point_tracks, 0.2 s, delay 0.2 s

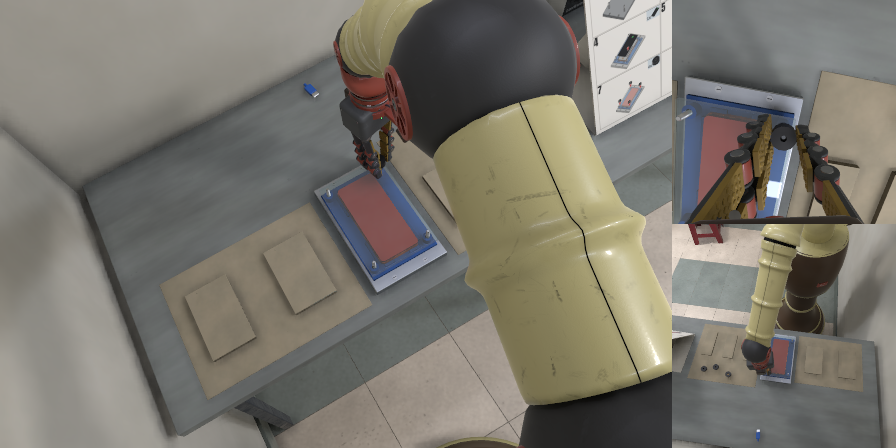R 74 -116 972, 13 42 90, 74 -65 20, 24. Base. Camera 900, -13 -42 -90
0: (372.9, 116.4, 0.865)
1: (368.3, 164.9, 0.968)
2: (386.2, 149.4, 0.977)
base: (0.000, 0.000, 0.000)

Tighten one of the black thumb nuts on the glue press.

0: (372.7, 116.8, 0.864)
1: (367.4, 157.2, 0.975)
2: (386.6, 158.7, 0.969)
